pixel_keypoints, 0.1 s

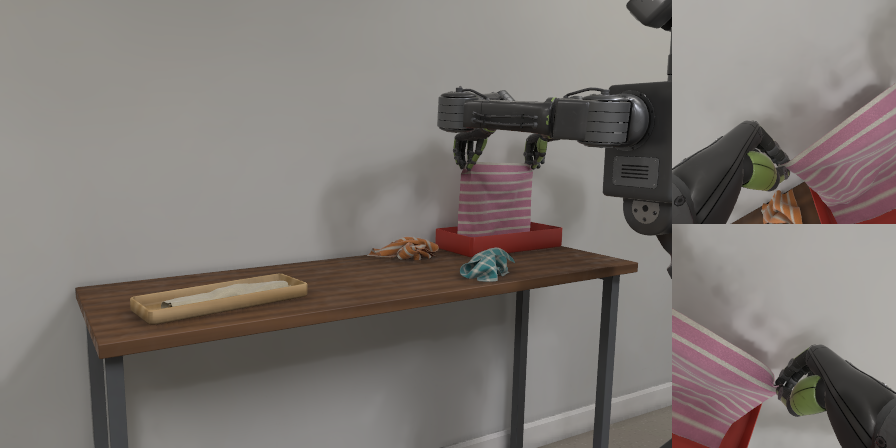R 616 -181 1963, -9 94 34, -44 -34 83, 0, tips 15 46 121, 21 56 125, 5 52 123, -13 52 122, -28 53 109. L 393 -172 1843, -10 94 33, 46 34 -82, 0, tips 8 -41 124, 18 -46 124, 5 -53 128, -13 -47 122, -28 -49 110. Base. Camera 376, 0 -99 -16

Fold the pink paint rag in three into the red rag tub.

R700360505695417505690415505t502513494i499489496m500498499r500500500l500500500 L637356505632418505628415505t510476490i502511495m500511494r500500500l500500500 B500500500
